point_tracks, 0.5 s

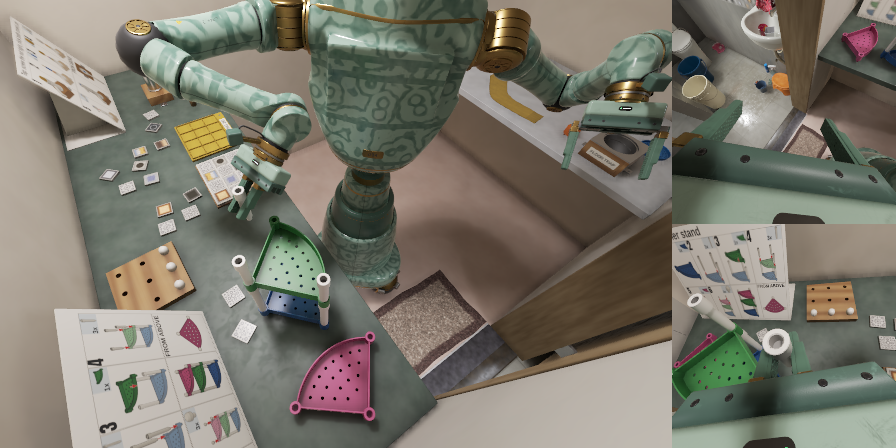R -199 -28 619, -52 83 19, -75 -55 36, 16. L 523 -109 591, -20 97 14, -83 -25 50, 110. Base. Camera 754, 3 -56 -83
0: (265.9, 158.2, 0.596)
1: (243.6, 214.1, 0.613)
2: (232.3, 204.5, 0.626)
10: (623.0, 104.2, 0.574)
11: (562.3, 162.2, 0.624)
12: (647.0, 172.5, 0.559)
base: (0.000, 0.000, 0.000)

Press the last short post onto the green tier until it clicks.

0: (293.1, 157.0, 0.594)
1: (266.1, 210.2, 0.614)
2: (259.8, 204.8, 0.621)
10: (623.2, 104.0, 0.574)
11: (562.4, 162.1, 0.624)
12: (647.1, 172.3, 0.559)
